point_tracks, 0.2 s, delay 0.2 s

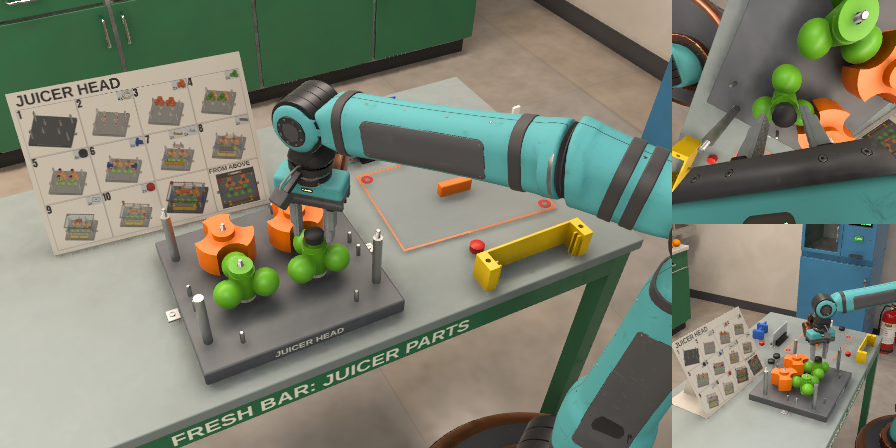R -36 11 1097, 1 73 68, -96 -19 22, 45. Base. Camera 884, -1 -73 -68
0: (310.6, 172.7, 1.015)
1: (332.0, 233.3, 1.090)
2: (294.9, 225.8, 1.104)
base: (0.000, 0.000, 0.000)

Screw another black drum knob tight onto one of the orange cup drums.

0: (335.3, 140.8, 1.001)
1: (359.2, 203.3, 1.078)
2: (314.3, 198.4, 1.088)
